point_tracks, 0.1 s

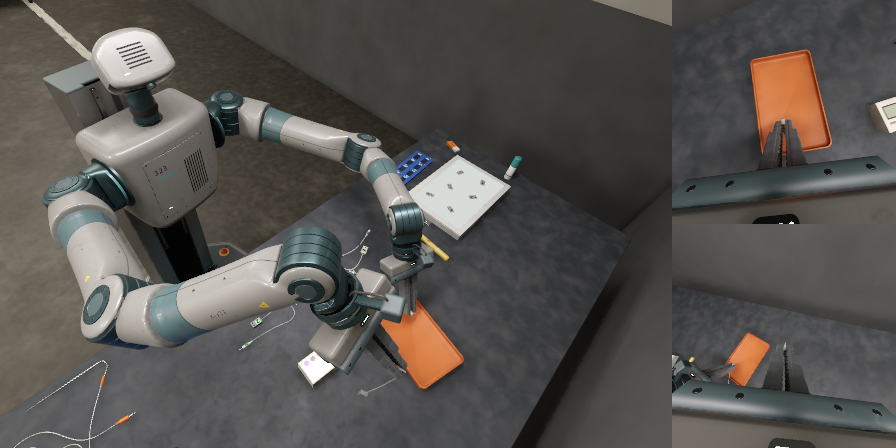R 92 221 565, 47 67 57, -56 73 -39, 5. L 189 217 937, 13 88 46, -87 32 -38, 7. Camera 889, 8 -64 -76
0: (360.8, 325.3, 0.497)
1: (398.1, 357.8, 0.570)
2: (390.1, 371.9, 0.560)
10: (406.4, 268.9, 0.882)
11: (403.8, 309.1, 0.932)
12: (412.1, 304.8, 0.943)

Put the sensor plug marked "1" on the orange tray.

0: (360.8, 325.1, 0.497)
1: (397.4, 358.8, 0.570)
2: (390.9, 370.3, 0.562)
10: (406.2, 275.6, 0.894)
11: (405.1, 314.2, 0.946)
12: (411.2, 310.9, 0.954)
